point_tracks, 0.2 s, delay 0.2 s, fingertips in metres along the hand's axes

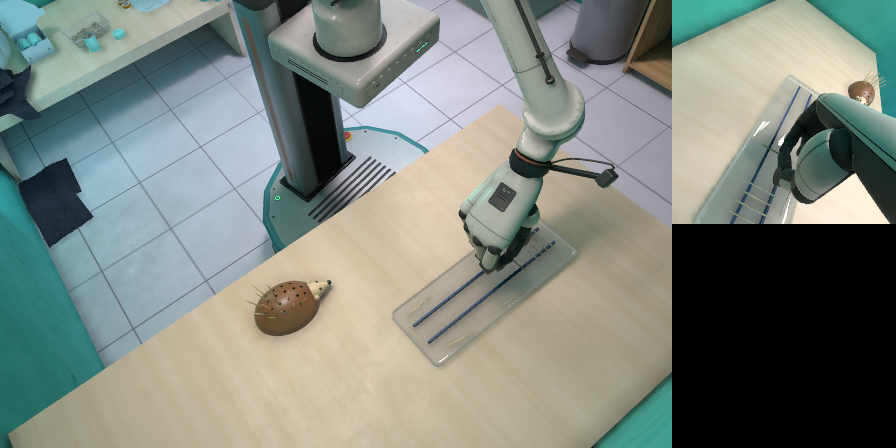R 318 61 1015, 29 52 80, -76 64 -13, 0, tips 24 59 154, 27 74 156, 9 62 100, -14 57 89, -31 56 81. Base. Camera 954, -11 -54 -83
0: (504.6, 222.3, 0.919)
1: (511.4, 252.5, 1.016)
2: (503.6, 259.6, 1.014)
3 thumb: (0.024, 0.059, 0.154)
4 index: (0.027, 0.074, 0.156)
5 middle: (0.009, 0.062, 0.100)
6 ring: (-0.014, 0.057, 0.089)
7 little: (-0.031, 0.056, 0.081)
base: (0.000, 0.000, 0.000)

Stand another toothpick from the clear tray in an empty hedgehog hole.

0: (482.4, 228.5, 0.898)
1: (497.6, 251.5, 0.997)
2: (487.6, 257.4, 0.999)
3 thumb: (0.025, 0.062, 0.153)
4 index: (0.027, 0.071, 0.155)
6 ring: (-0.014, 0.058, 0.090)
7 little: (-0.029, 0.056, 0.080)
